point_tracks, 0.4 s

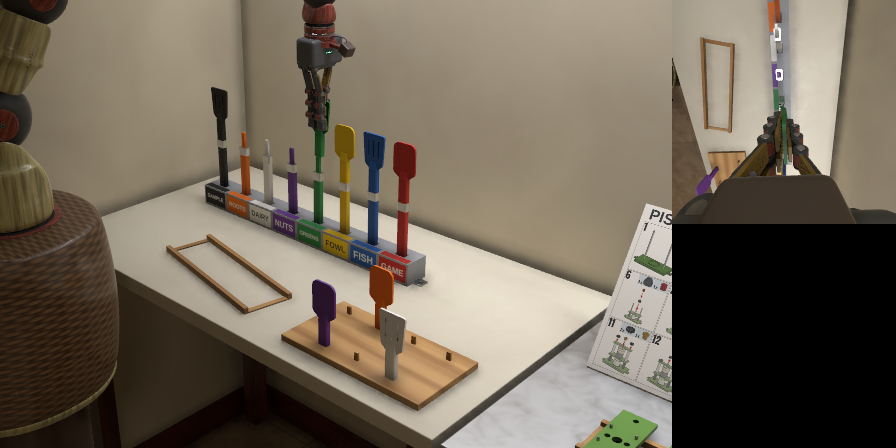R -34 -222 1938, 0 91 41, 68 -30 67, 3. Base. Camera 889, 0 -91 -42
0: (318.6, 63.5, 1.889)
1: (315.1, 120.1, 1.930)
2: (322.7, 117.6, 1.946)
base: (0.000, 0.000, 0.000)

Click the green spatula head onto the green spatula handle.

0: (317.2, 63.2, 1.885)
1: (314.2, 119.7, 1.928)
2: (320.7, 117.6, 1.942)
